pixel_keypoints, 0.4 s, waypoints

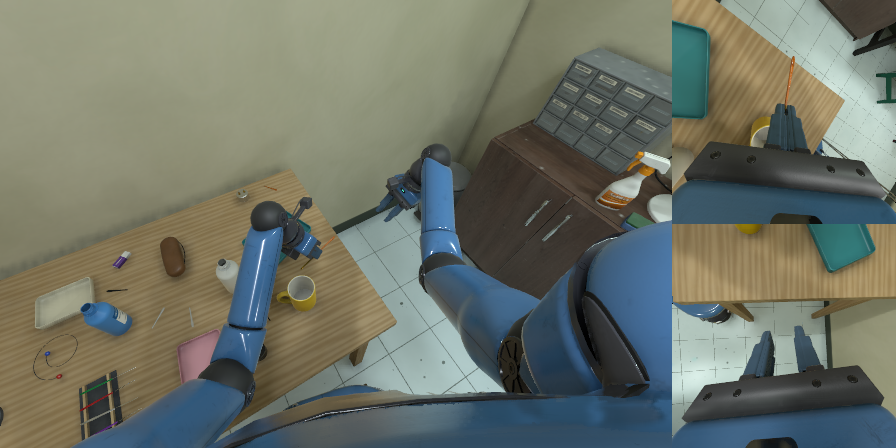R 150 -34 890, -48 60 64, -57 -77 29, 30. L -56 78 797, 37 40 84, 76 38 -52, 3. Base. Camera 1640, 0 -58 -81

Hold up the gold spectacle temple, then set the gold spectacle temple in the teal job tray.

R572442500553491500543473500 L456517500480542503477539497 B499494480
